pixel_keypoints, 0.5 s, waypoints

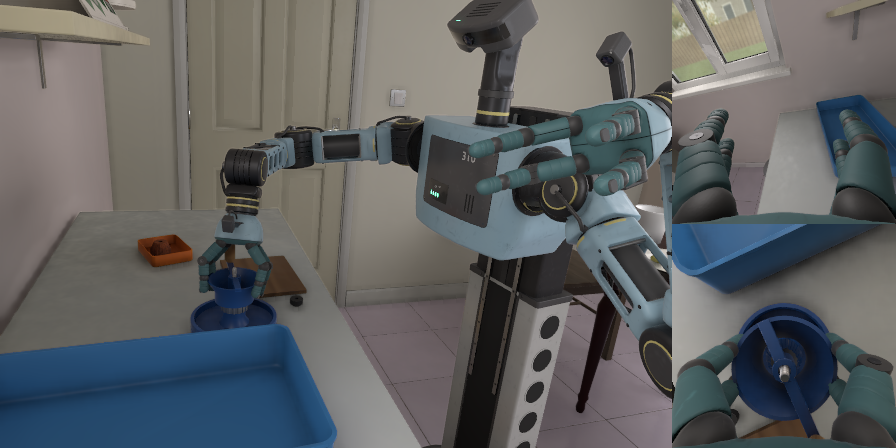R -186 115 899, -10 99 -4, -99 -10 6, 77, tips 18 -45 131, 19 48 131, -19 44 131, -19 -45 131. L 172 -51 422, -89 29 -36, -39 -6 92, 112, tips 19 66 131, 19 -66 131, -19 -66 131, -19 66 131. Base. Camera 495, 7 -95 -31

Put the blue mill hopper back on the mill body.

R405498503432601502364590504t500481500i500519500m500520500r500480500 L792361501648413501767401501 B500500500
